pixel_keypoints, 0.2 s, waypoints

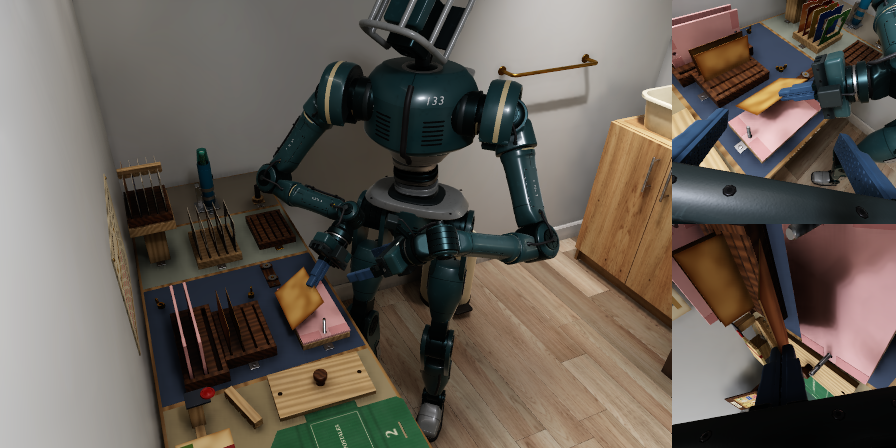R -60 150 1367, -48 83 -28, 56 54 63, 0. L 68 92 1240, -72 27 64, 51 -42 75, 110. Base. Camera 980, -1 -84 -55

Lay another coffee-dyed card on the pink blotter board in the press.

R509538520482589513486595513 L570540500 B500500500
